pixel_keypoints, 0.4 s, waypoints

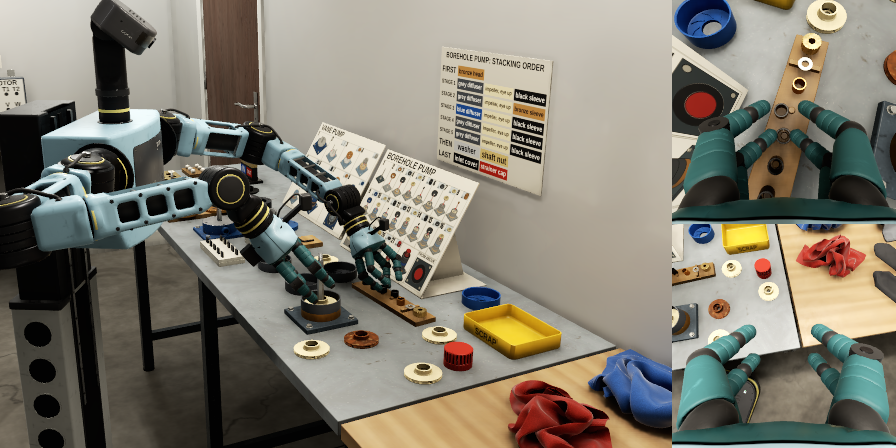R -38 93 1254, 61 68 41, 29 29 -91, 56, tips 19 -36 131, 19 36 131, -19 36 131, -19 -36 131. L 118 134 1769, 47 86 -19, -68 22 -70, 28, tips 19 22 131, 19 -22 131, -19 -15 131, -19 15 131. Base. Camera 708, 0 -95 -30

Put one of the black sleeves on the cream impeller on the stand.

R429510500470570501482596498t500500500i500501500m500501500r500500500 L512484475531555476543549474t500499500i500500500m500514495r500486494 B500500500
